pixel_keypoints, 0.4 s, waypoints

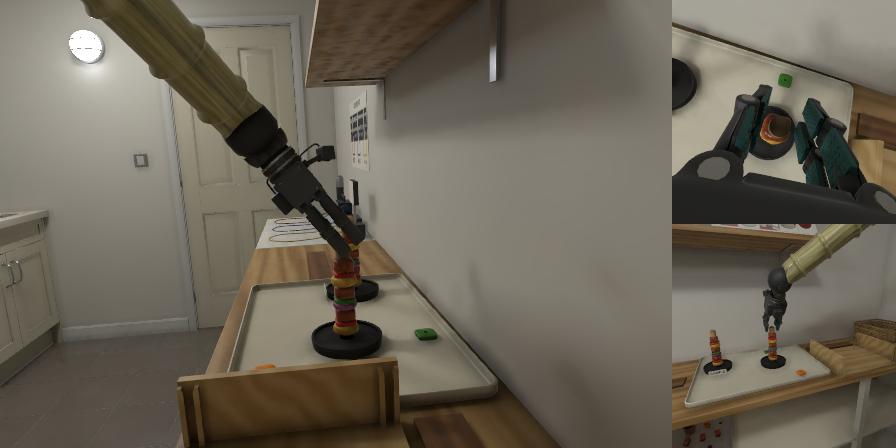R 15 22 719, 65 74 20, 11 17 -98, 39. Camera 343, -5 -98 -17

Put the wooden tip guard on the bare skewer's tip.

R443412487
